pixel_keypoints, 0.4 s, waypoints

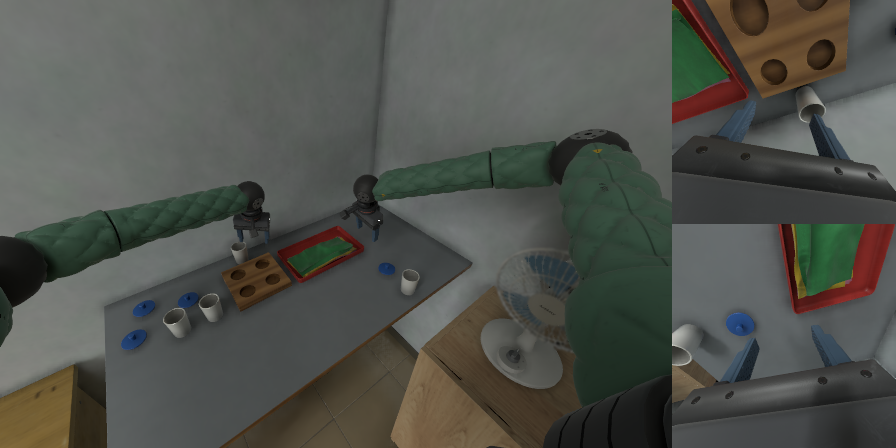R 115 28 987, 9 66 74, -60 -56 57, 74. L -291 53 952, -16 66 74, -99 -7 -15, 76. Base. Camera 743, 0 -81 -58

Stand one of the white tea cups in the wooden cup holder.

R533481483547524478529504486 L396482532387521514414510542 B500500500
